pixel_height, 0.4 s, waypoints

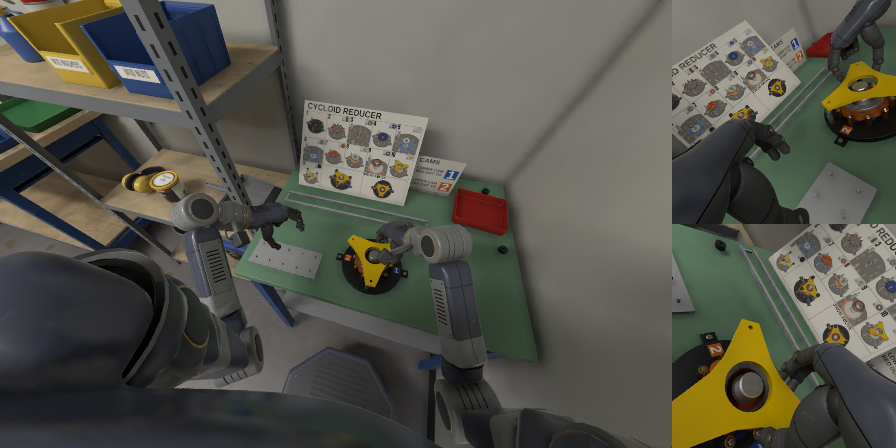R 148 561 315, 0 100 0, -32 0 95, 48, tips 16 13 124, 24 79 126, 6 73 125, -10 41 57, -21 40 52. L -130 516 334, 26 97 -3, -70 16 -70, 64, tips 15 -7 124, 24 -86 126, 6 -86 125, -10 -40 66, -22 -39 60. Base. Head 16 54. Camera 643, 0 81 59, 100 0 0

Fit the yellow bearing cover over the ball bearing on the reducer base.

R387250078500500500485t501521497i499489499m500489498r499501498l500502499 L288235127t500501500i500500500m500500500r500500500l500500500 B500500500
